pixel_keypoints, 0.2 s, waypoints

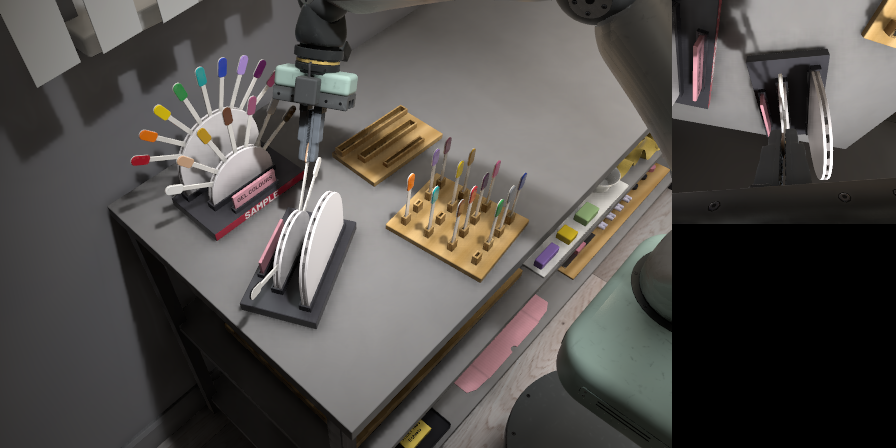R -41 -107 933, -12 93 35, 95 21 -23, 3. Camera 793, -4 -65 -76

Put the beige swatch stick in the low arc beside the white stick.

R478276501465396500476399501
